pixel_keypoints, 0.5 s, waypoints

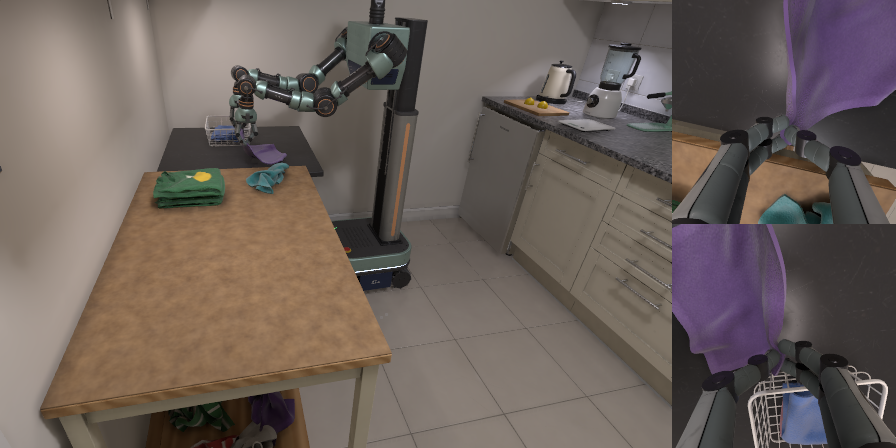R -455 -456 1847, -11 90 41, -97 0 -25, 0, tips 0 -13 144, 12 2 146, -12 2 145. L -386 -350 1671, -15 83 53, 92 -8 39, 0, tips 0 9 144, 12 -3 147, -12 -2 146. Base. Camera 632, 5 -86 -50

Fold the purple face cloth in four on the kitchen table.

R400292481401333481397332480t500524487i500480488m500481489 L404311474404353475400353476t500476486i500521488m500518490 B500500500
